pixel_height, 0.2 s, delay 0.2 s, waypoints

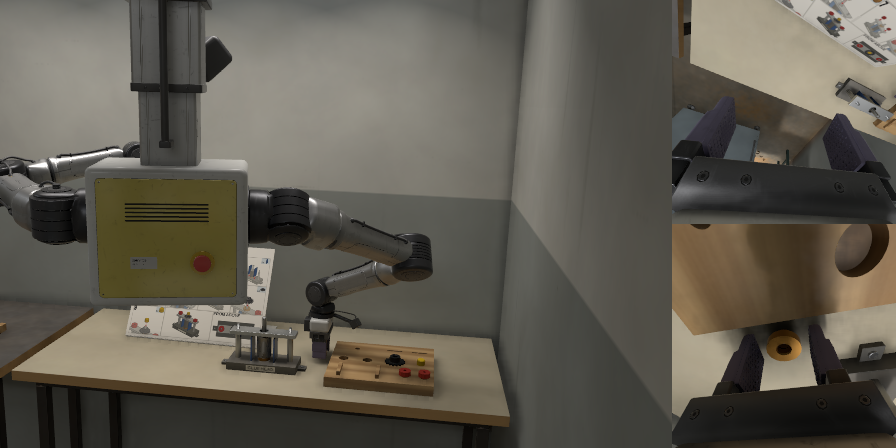R -20 737 1789, 0 100 0, -14 0 -99, 50. L -530 376 1806, 0 100 0, 99 0 12, 94. Base. Camera 760, 1 20 98, 100 -3 0

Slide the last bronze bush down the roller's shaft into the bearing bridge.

R320349024500499500460 L138217384 B500500500
